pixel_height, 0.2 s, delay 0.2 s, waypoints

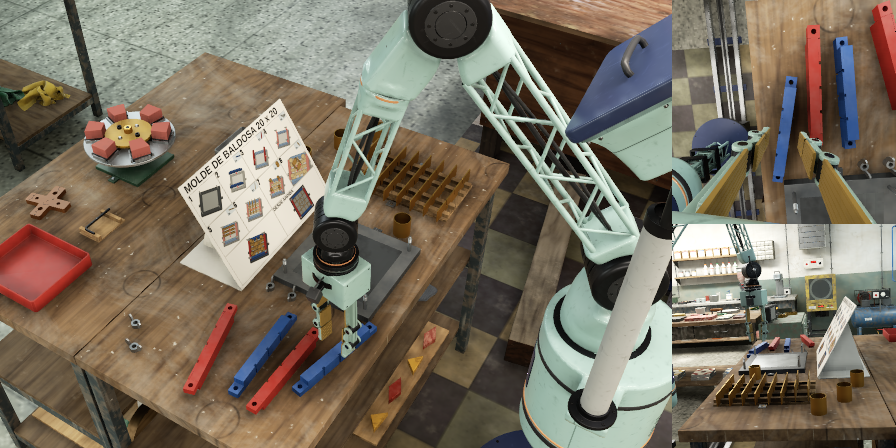R -4 1322 1066, 0 100 0, -72 0 69, 56. Base. Camera 1403, 0 68 73, 100 0 0

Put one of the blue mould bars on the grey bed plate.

R335338074500500500500 B500499500
